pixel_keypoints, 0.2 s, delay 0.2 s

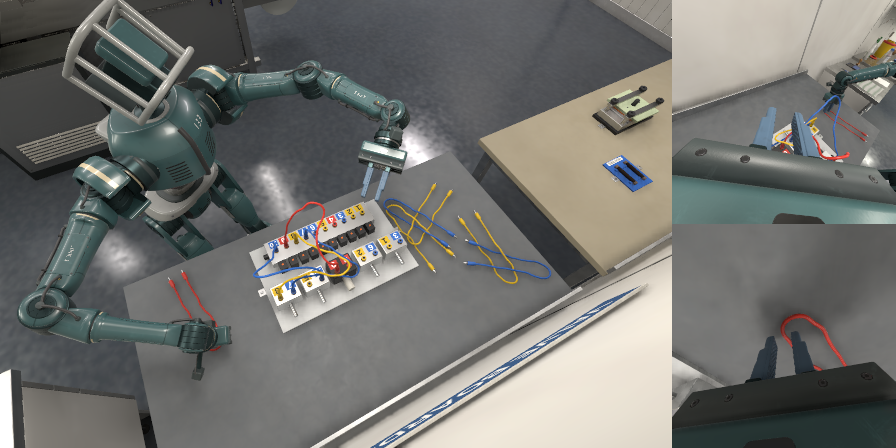R -342 336 1005, -4 34 94, -98 15 -10, 21. L 85 -72 841, -30 95 -9, -95 -29 15, 23. Base. Camera 1955, 1 -50 -87

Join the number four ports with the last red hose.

R373672518392670516377674516 L548386500 B500500500
